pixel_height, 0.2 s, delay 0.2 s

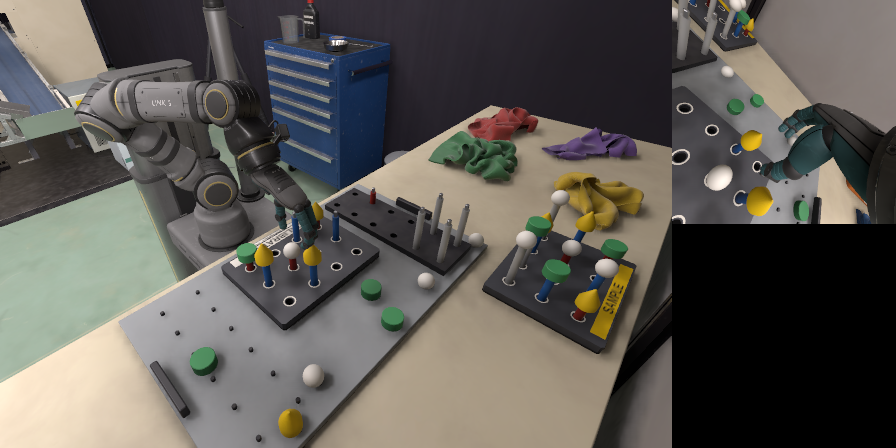R -71 356 439, -1 100 0, 70 1 -72, 51, tips 13 8 105, 20 71 105, 5 71 105. Base. Camera 514, -1 61 79, 100 1 0

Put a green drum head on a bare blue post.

R363245128500482500501t500500500i500500500m500500500
